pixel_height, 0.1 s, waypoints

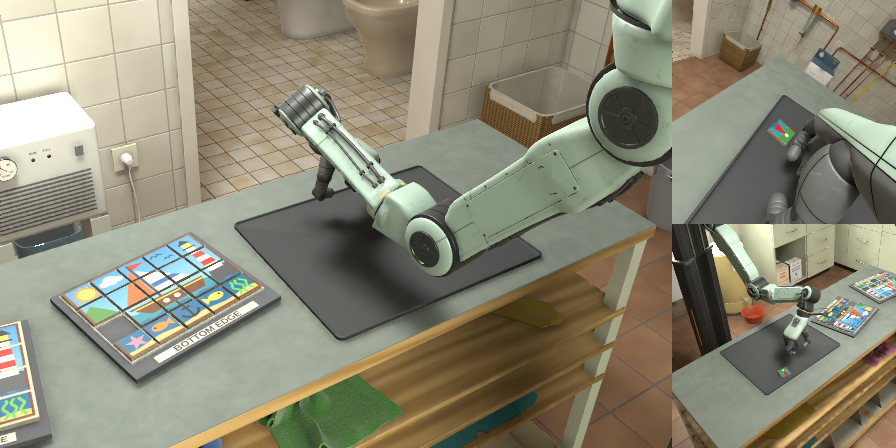R 47 841 1326, -6 100 7, 83 1 56, 30, tips 22 22 129, 22 90 131, 8 53 89, -14 48 79. Base. Camera 891, 2 57 82, 100 -4 0

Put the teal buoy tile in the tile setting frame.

R361185046501501500501t500500500i500500500m500500499r500500499 B500500500
